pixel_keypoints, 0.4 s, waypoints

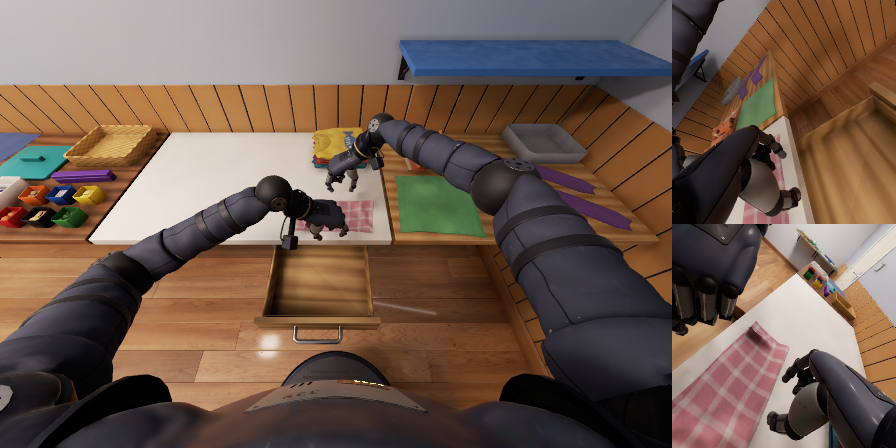R 17 -112 716, 3 58 81, -100 2 3, 29, tips 15 16 125, 15 77 125, 7 43 74, -10 40 66, -21 40 60. L -14 31 619, 2 49 87, -98 16 -7, 29, tips 15 -16 124, 15 -77 126, 6 -44 74, -10 -41 66, -21 -39 59. Base. Head 0 53. Camera 1378, 0 -60 -80

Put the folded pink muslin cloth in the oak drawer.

R499411530509455524492455525t500500500i500500500m500500500r500500500l500500500 L496458587488493576502492573t501500500m500500500l500500500 B500500500
